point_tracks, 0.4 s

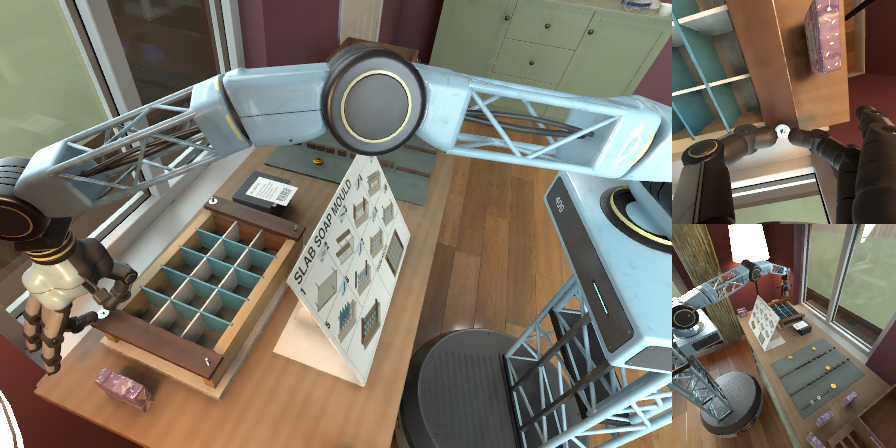R -424 161 679, -6 70 71, -61 54 -58, 12, tips 0 -20 158, 30 100 174, 0 15 160, -30 101 174. Base. Camera 726, 6 -69 -72
0: (71.1, 272.2, 0.593)
1: (108.7, 306.4, 0.688)
2: (91.3, 318.4, 0.670)
3: (0.000, -0.020, 0.158)
4: (0.030, 0.100, 0.174)
5: (0.000, 0.015, 0.160)
6: (-0.030, 0.101, 0.174)
base: (0.000, 0.000, 0.000)

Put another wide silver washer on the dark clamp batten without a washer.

0: (72.8, 275.1, 0.599)
1: (106.7, 310.8, 0.690)
2: (96.0, 318.3, 0.678)
3: (0.000, -0.017, 0.157)
5: (0.000, 0.011, 0.158)
